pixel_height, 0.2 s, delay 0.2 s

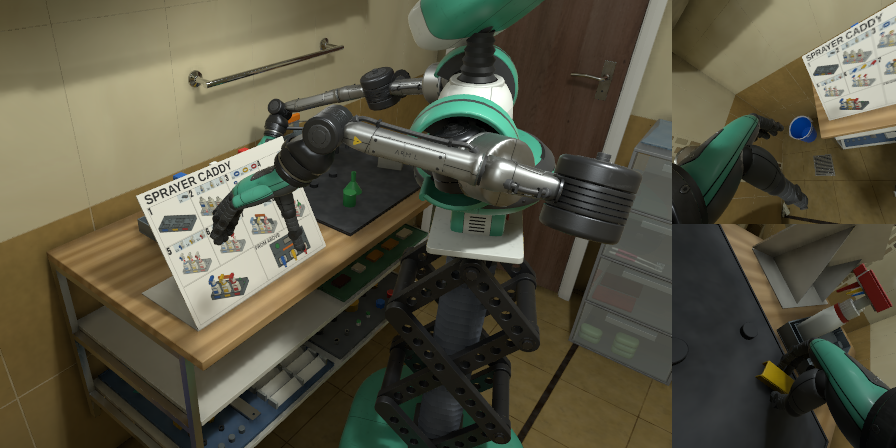R -174 773 1501, -15 99 2, -15 0 -99, 32, tips 15 22 124, 23 70 125, 7 69 125, -10 40 66, -21 39 59. L -93 462 718, 1 100 0, 96 -1 -27, 96, tips 15 12 123, 21 -106 124, 4 -106 125, -12 -107 122, -28 -104 102. Base. Camera 797, 2 52 86, 100 -4 0

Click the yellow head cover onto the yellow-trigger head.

R267183022500500500486t500507500i501493500m500492500l499500500 L262236335
